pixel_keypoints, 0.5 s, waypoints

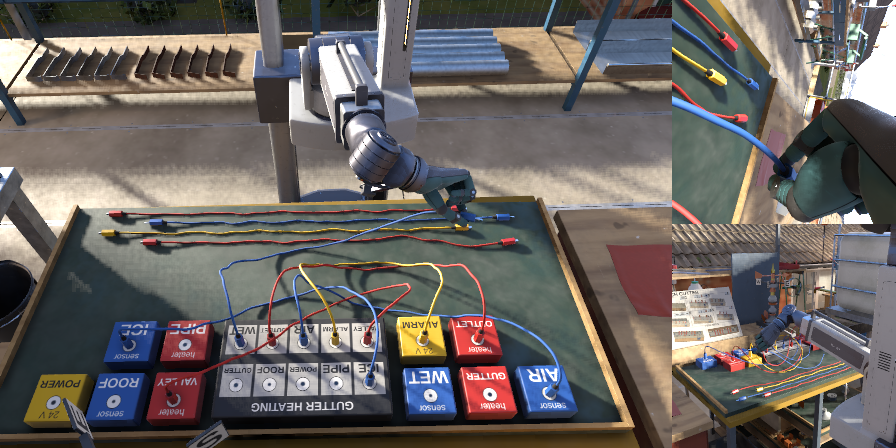R 242 -8 900, 56 81 15, 64 -54 54, 0, tips 15 45 121, 17 61 122, 7 33 71, -8 28 64, -17 31 56. Base. Camera 849, 0 -64 -77

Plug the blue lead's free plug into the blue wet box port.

R614418418617521424627518419t506532479i504471487m500500499r501500500l501500501 B500500500
